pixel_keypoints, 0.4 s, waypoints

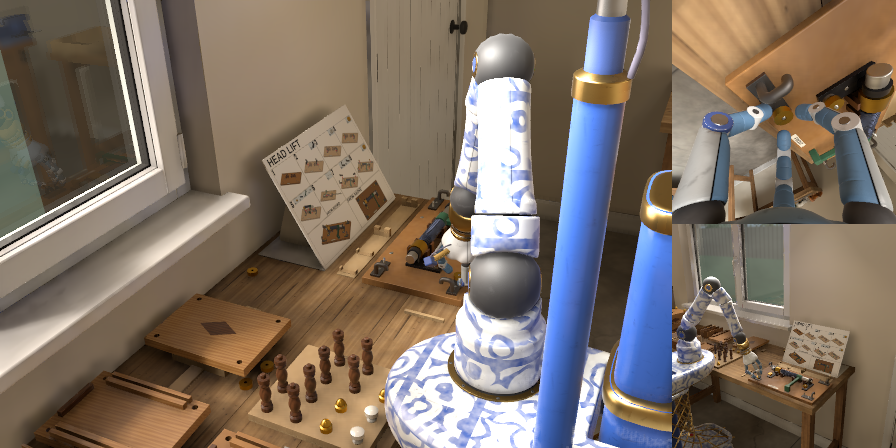R 274 106 1552, 6 62 78, -7 -78 62, 32, tips 0 -24 146, 20 12 146, -21 12 146. Base. Camera 893, -5 -88 -47

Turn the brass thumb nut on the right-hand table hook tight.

R625511510629582499615557504t500500500i500500500m499500500 B500500500
